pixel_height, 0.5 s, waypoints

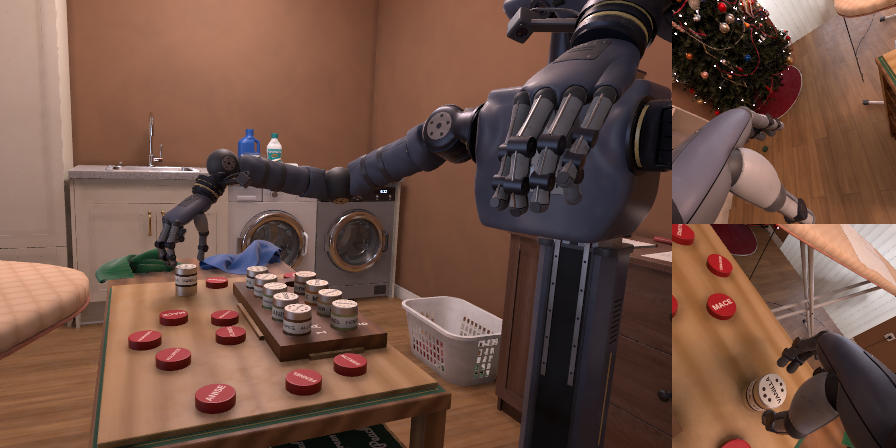R -310 245 1012, 0 100 0, -66 0 -75, 54, tips 15 12 124, 24 81 125, 6 81 125, -10 40 66, -21 39 59. L 182 33 421, 0 100 0, 76 0 65, 96, tips 15 12 123, 21 -106 124, 4 -106 125, -13 -107 122, -28 -104 102. Base. Camera 334, 1 16 99, 100 -4 0

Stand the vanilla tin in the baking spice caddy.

R185259083500500500491t500505500i500495500m500495500r500501499l500500500 L543193302 B500500500
